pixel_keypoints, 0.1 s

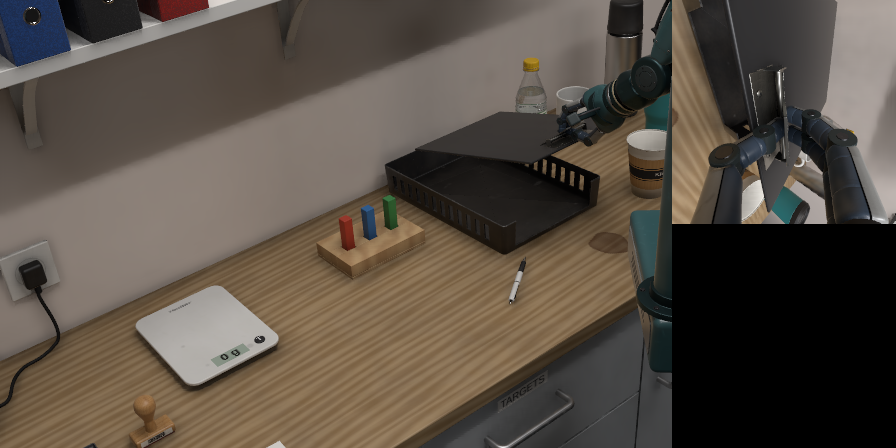R 398 -161 1526, -37 27 89, -46 -89 9, 0, tips 0 -3 120, 10 6 123, -10 6 123. Camera 1769, -11 -85 -51

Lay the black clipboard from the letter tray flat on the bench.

R776317500734365500728350500t500525482i500476485m500476485
